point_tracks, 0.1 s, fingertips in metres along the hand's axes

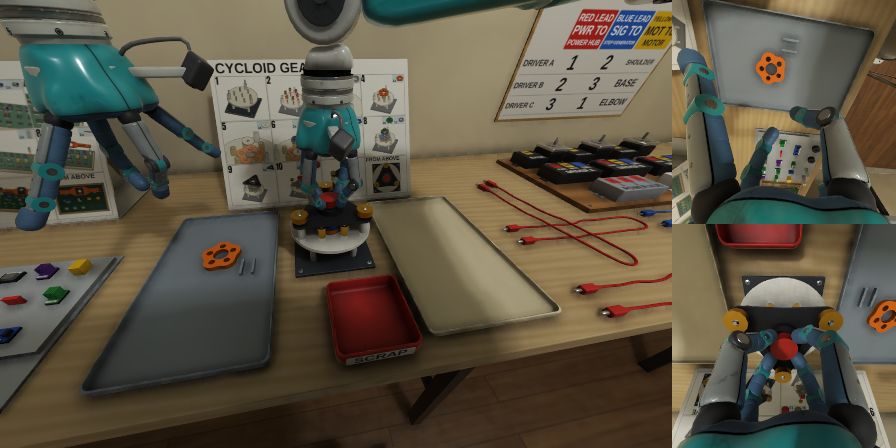R -10 -43 344, 0 78 62, -82 -36 45, 27, tips 0 -19 124, 20 0 123, 0 21 124, -21 0 123. L -215 -46 257, 0 79 61, 88 29 -37, 22, tips 0 18 123, 92 0 112, 0 -18 123, -91 0 113. Base. Head -10 38. Camera 284, 0 -79 -62
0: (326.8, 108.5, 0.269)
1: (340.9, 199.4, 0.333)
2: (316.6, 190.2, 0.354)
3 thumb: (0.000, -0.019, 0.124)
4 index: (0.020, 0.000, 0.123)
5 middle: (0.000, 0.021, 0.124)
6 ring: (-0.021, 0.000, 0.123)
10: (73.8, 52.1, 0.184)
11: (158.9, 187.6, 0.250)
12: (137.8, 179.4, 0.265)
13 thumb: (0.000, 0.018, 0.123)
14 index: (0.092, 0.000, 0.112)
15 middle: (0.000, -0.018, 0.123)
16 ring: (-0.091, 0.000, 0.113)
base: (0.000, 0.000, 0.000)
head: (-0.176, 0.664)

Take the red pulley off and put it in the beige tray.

0: (326.8, 108.5, 0.269)
1: (336.8, 197.8, 0.337)
2: (320.3, 191.5, 0.351)
3 thumb: (0.000, -0.016, 0.123)
4 index: (0.016, 0.000, 0.123)
5 middle: (0.000, 0.017, 0.122)
6 ring: (-0.018, 0.000, 0.123)
10: (73.8, 52.1, 0.184)
11: (159.0, 187.6, 0.250)
12: (137.8, 179.4, 0.265)
14 index: (0.096, 0.000, 0.108)
15 middle: (0.000, -0.017, 0.123)
16 ring: (-0.095, 0.000, 0.109)
